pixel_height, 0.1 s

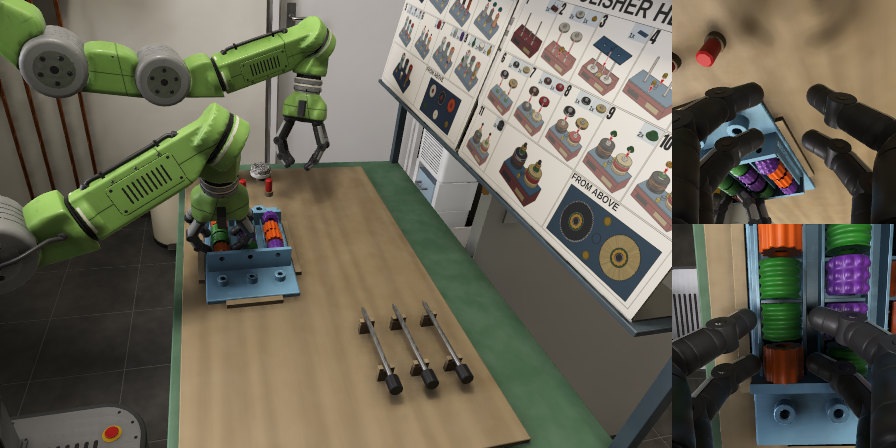R -162 517 716, -8 94 33, 97 0 24, 34, tips 18 -25 146, 18 24 146, -18 24 146, -18 -26 146. L -38 467 962, -4 97 -26, 99 0 -16, 28, tips 18 22 147, 18 -22 146, -18 -22 147, -18 22 146. Base. Camera 582, 5 54 84, 100 -9 0

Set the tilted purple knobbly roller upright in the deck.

R220231081499500500503t500499500i500502500m500503500r500499500 L299160112500500499499i500500500m500500500r500500500 B500500500
